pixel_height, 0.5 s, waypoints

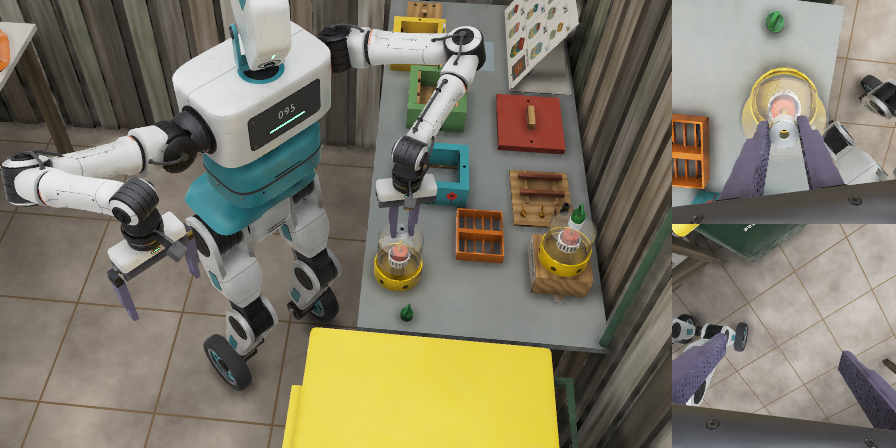R -329 1159 777, 0 100 0, -73 0 -68, 128. L 149 1377 1094, 0 100 0, -99 0 -14, 31. Base. Camera 1549, 0 78 63, 100 1 0

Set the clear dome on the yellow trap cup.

R163290390 L400237144500500500519 B500500500
